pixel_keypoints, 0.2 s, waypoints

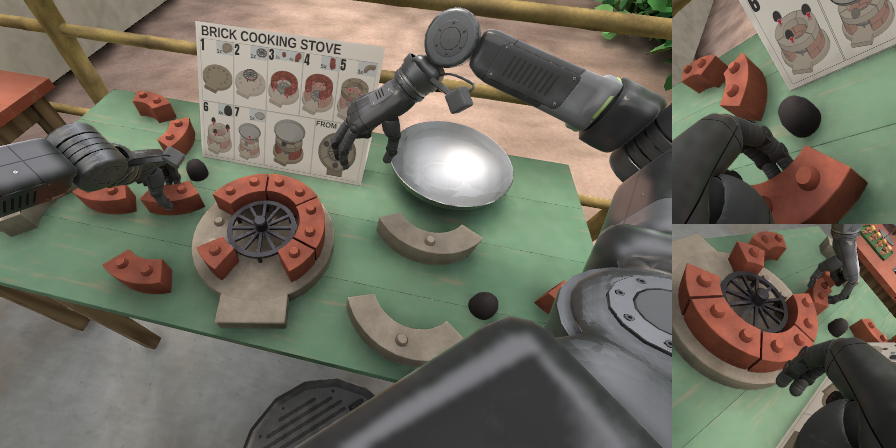R 56 -121 566, -2 58 82, -99 9 -9, 64, tips 15 7 125, 23 86 126, 6 86 125, -10 40 66, -22 39 60. L -346 -65 640, -3 57 82, 14 81 -57, 44, tips 15 -17 124, 23 -76 125, 6 -75 125, -9 -40 61, -21 -40 55. Base. Head -29 52. Camera 1342, 3 -57 -82

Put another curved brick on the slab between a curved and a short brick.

R537313498553399499506403499t500500500i500500500m500500500r500500499l500500500 L284330372316427397321399390t502466490i499518496m499517495r500499496l500500498 B500500500 E504500
